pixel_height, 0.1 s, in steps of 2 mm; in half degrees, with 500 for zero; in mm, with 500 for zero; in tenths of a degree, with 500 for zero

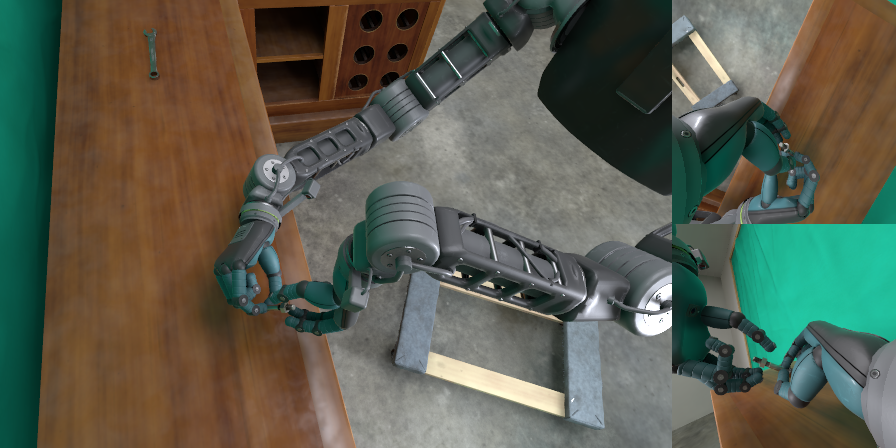R -29 573 185, 33 42 -85, -62 -58 -53, 0, tips 18 35 106, 20 50 107, 6 45 63, -10 43 56. L 3 546 189, -82 57 10, -53 -81 26, 29, tips 14 -25 124, 23 -69 125, 7 -70 125, -10 -42 62. Base. Camera 1629, 11 85 51, 99 -13 0

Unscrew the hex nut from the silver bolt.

R263315528t503519490i505480481m500500500r500500500 L287306541455530505499t500500500i500499500m500500500r500502504 B500500500
